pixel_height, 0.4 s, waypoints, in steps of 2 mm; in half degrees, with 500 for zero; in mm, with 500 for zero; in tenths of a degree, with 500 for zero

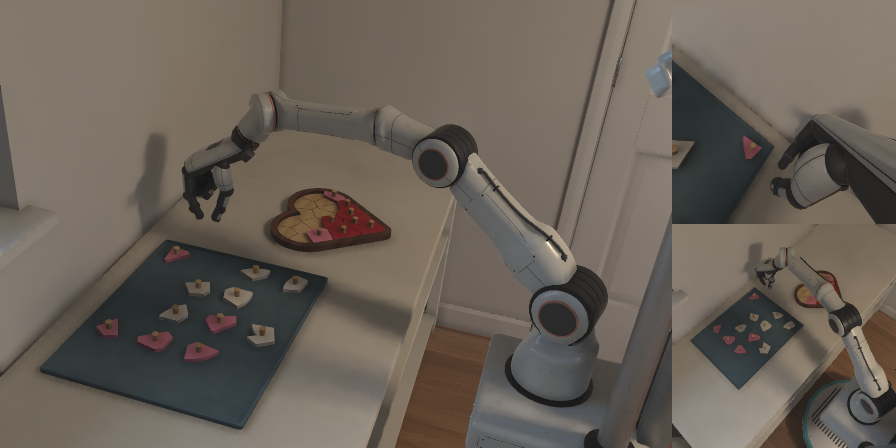R -227 902 1560, 1 100 -1, -98 1 19, 5, tips 21 48 177, 22 86 179, 9 62 105, -14 57 94, -30 55 85. Base. Camera 1775, 4 50 86, 100 -7 0

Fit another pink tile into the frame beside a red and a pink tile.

R178226430500506501501t500501500i501500500m500500500r500500500l500500500 B500500500
